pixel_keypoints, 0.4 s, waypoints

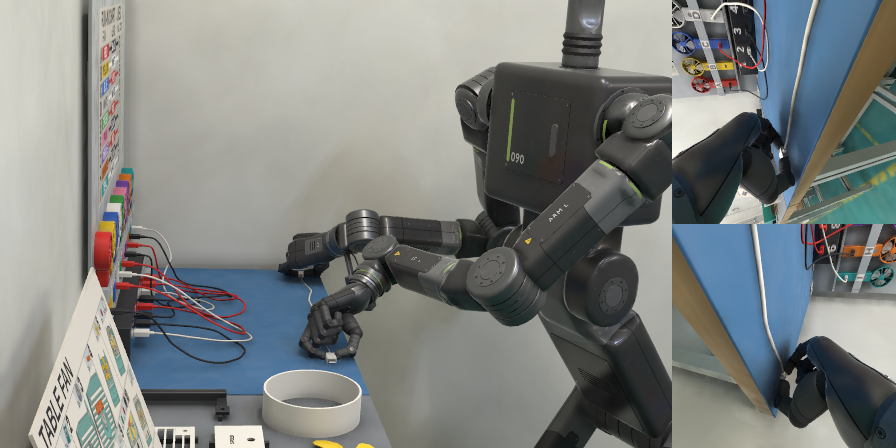R -74 109 2118, -13 44 89, -99 -4 -12, 1, tips 17 37 105, 18 61 107, 7 45 63, -10 41 57, -22 41 51. L -6 228 1637, 5 81 -59, 99 4 14, 3, tips 17 -35 105, 18 -63 108, 7 -44 65, -10 -42 57, -21 -40 52. Base. Camera 601, 6 -97 -23

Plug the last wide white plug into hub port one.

R472535500470571500463571500t503518488i504479487m500500500r500502499l501499501 L493607499502698499492698499t503481488i505522487m500499498r500499498l500499499 B500500500
